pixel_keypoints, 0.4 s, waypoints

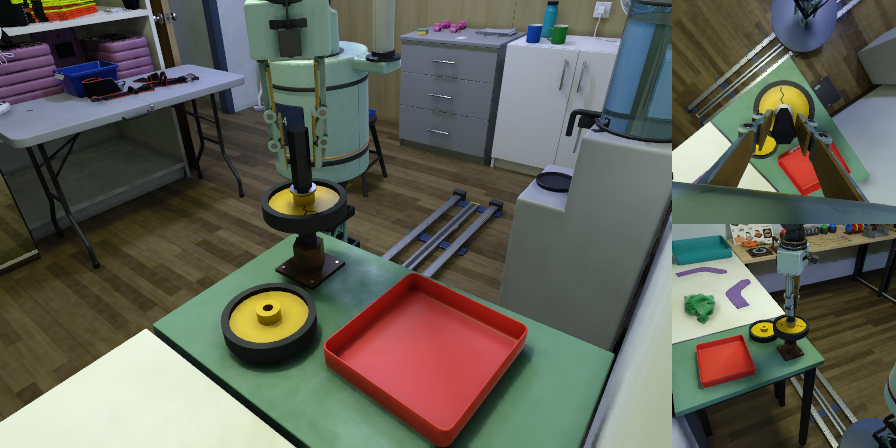R -62 -124 782, 4 85 52, 99 -9 7, 46. Camera 553, -5 -85 -53

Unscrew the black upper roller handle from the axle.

R457287499448387522479397477
